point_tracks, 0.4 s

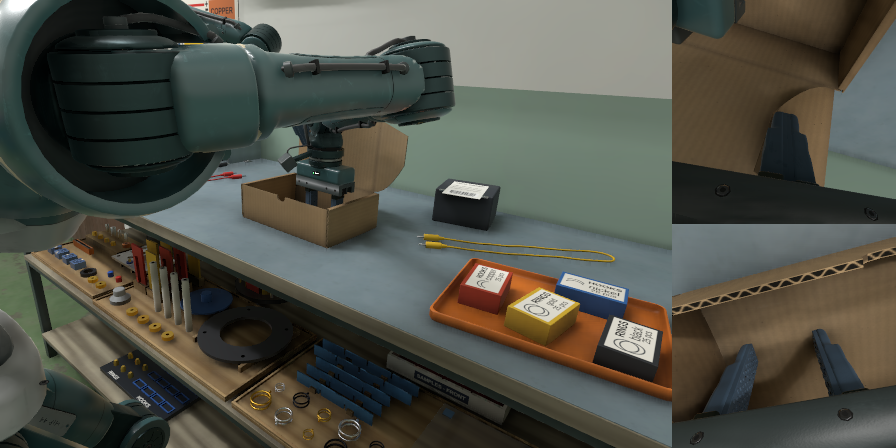R -25 0 848, -4 94 35, -76 -25 60, 51. L -63 -182 915, 36 72 59, -76 -14 64, 0. Base. Camera 307, 4 -94 -34
0: (324.4, 163.4, 0.806)
1: (335.9, 227.5, 0.827)
2: (309.5, 218.5, 0.869)
10: (281.1, 87.6, 0.844)
11: (302.2, 138.3, 0.921)
12: (308.9, 138.4, 0.908)
base: (0.000, 0.000, 0.000)

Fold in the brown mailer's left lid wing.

0: (324.4, 169.1, 0.810)
1: (335.6, 232.8, 0.831)
2: (309.3, 223.6, 0.873)
10: (286.9, 88.8, 0.848)
11: (306.6, 138.8, 0.927)
12: (313.3, 139.3, 0.915)
